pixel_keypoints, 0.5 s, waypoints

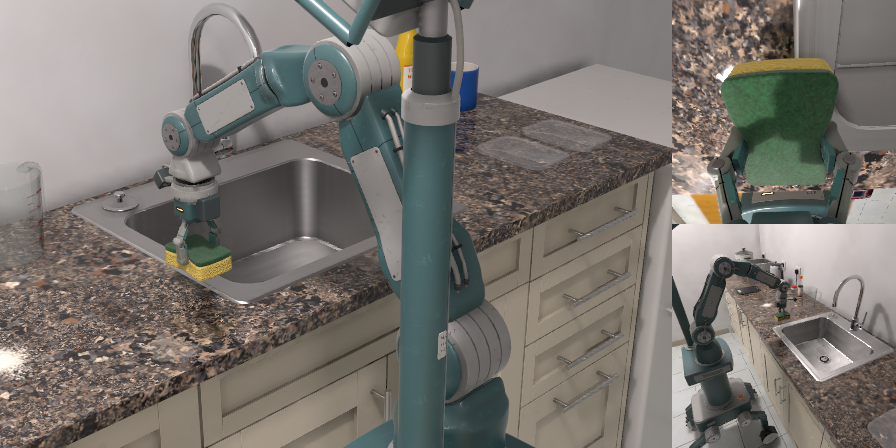R -213 46 1737, 1 91 40, 73 -28 62, 49. Base. Camera 1734, 0 -91 -41

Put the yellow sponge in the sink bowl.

R394401574382510574411494571 B500500500
